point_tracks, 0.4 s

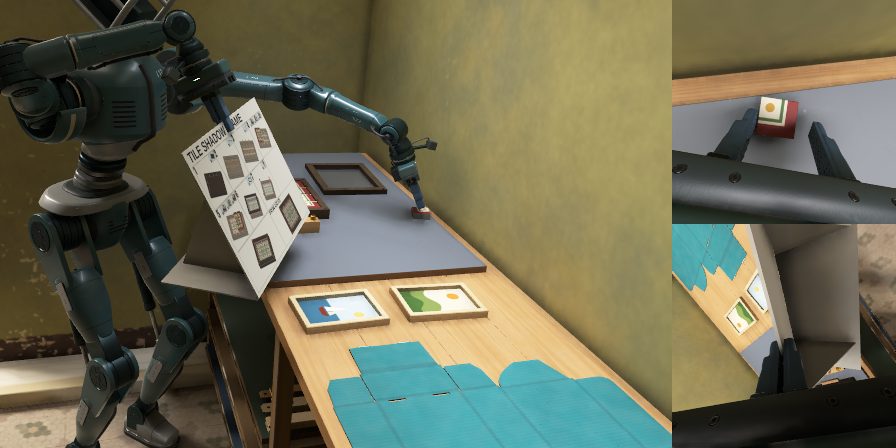R -221 -195 1394, 41 88 26, -89 32 33, 3. L 232 -67 1937, 37 87 34, -4 38 -93, 59. Base. Camera 1590, 8 -92 -38
0: (197.6, 69.7, 1.364)
1: (229.7, 123.5, 1.391)
2: (220.2, 127.6, 1.398)
10: (404.0, 160.2, 1.896)
11: (419.6, 203.8, 1.900)
12: (417.4, 194.0, 1.973)
base: (0.000, 0.000, 0.000)

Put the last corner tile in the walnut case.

0: (197.1, 69.3, 1.364)
1: (229.0, 123.2, 1.391)
2: (220.6, 126.9, 1.397)
10: (404.0, 161.9, 1.899)
11: (420.0, 205.2, 1.904)
12: (417.2, 195.3, 1.977)
